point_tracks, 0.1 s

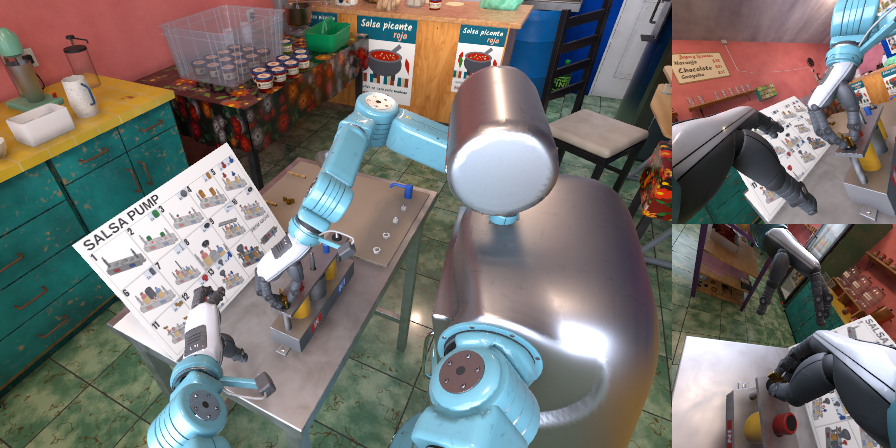R -101 142 762, 3 79 62, -94 24 -26, 8, tips 15 33 124, 21 57 125, 4 56 125. L -180 169 676, 11 19 98, 42 88 -21, 96, tips 15 12 123, 21 -106 124, 4 -106 125. Base. Camera 730, -3 -77 -63
0: (274.6, 250.6, 0.688)
1: (289.4, 295.4, 0.766)
2: (274.9, 299.6, 0.759)
3: (0.015, 0.033, 0.124)
4: (0.021, 0.057, 0.125)
5: (0.004, 0.056, 0.125)
10: (196.6, 328.3, 0.559)
11: (241.0, 356.0, 0.664)
12: (216.1, 291.7, 0.689)
13: (0.015, 0.012, 0.123)
14: (0.021, -0.106, 0.124)
15: (0.004, -0.106, 0.125)
base: (0.000, 0.000, 0.000)

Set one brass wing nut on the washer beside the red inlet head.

0: (274.7, 250.0, 0.689)
1: (287.4, 295.3, 0.766)
2: (277.2, 298.4, 0.760)
3: (0.015, 0.034, 0.124)
4: (0.022, 0.057, 0.125)
10: (196.5, 328.2, 0.559)
11: (240.9, 355.9, 0.664)
12: (216.0, 291.7, 0.689)
